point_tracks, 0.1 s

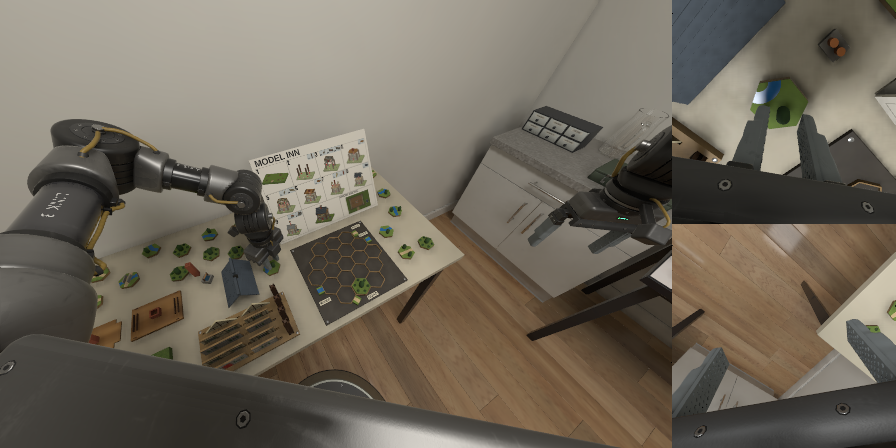R 484 41 472, 0 64 77, -99 -12 10, 110. L -206 120 717, 0 65 76, 46 -68 57, 27. Base. Head 9 50. Camera 667, 0 -64 -77
0: (620.3, 201.6, 0.380)
1: (598.8, 246.3, 0.466)
2: (531.6, 238.5, 0.479)
10: (261.4, 238.3, 0.626)
11: (275.4, 254.9, 0.731)
12: (266.1, 266.4, 0.704)
base: (0.000, 0.000, 0.000)
head: (0.156, 0.874)

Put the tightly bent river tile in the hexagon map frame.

0: (620.5, 201.7, 0.380)
1: (599.0, 246.4, 0.465)
2: (531.7, 238.5, 0.478)
10: (262.4, 241.1, 0.635)
11: (273.5, 260.2, 0.732)
12: (269.6, 265.2, 0.721)
head: (0.153, 0.874)
